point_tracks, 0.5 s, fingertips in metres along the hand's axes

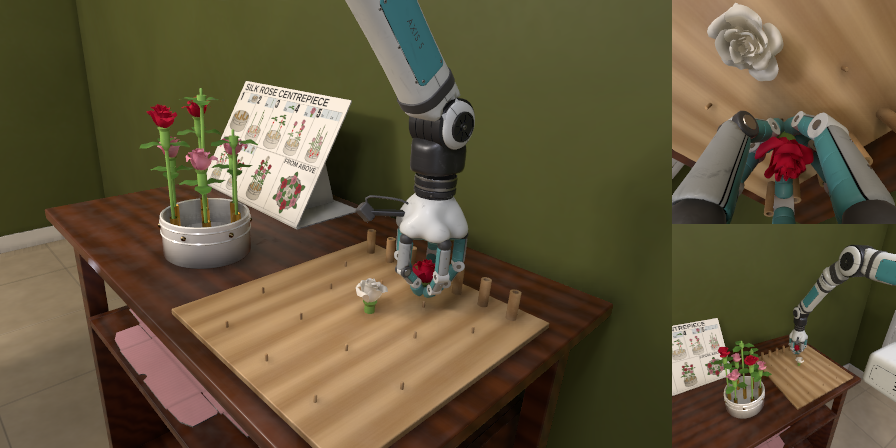R 138 95 772, -2 93 37, 84 -18 51, 8, tips 0 -12 145, 12 -3 145, 7 10 145, -7 10 145, -11 -3 145. Base. Camera 418, 3 -93 -37
0: (431.4, 211.8, 0.728)
1: (417.2, 286.8, 0.765)
2: (430.9, 282.3, 0.780)
3 thumb: (0.000, -0.012, 0.145)
4 index: (0.012, -0.003, 0.145)
5 middle: (0.007, 0.010, 0.145)
6 ring: (-0.007, 0.010, 0.145)
7 little: (-0.011, -0.003, 0.145)
base: (0.000, 0.000, 0.000)

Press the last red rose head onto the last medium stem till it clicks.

0: (388.5, 143.4, 0.728)
1: (371.4, 223.3, 0.759)
2: (394.9, 216.8, 0.787)
3 thumb: (0.000, 0.014, 0.124)
4 index: (-0.025, 0.008, 0.110)
5 middle: (-0.015, -0.021, 0.111)
6 ring: (0.015, -0.021, 0.110)
7 little: (0.024, 0.008, 0.111)
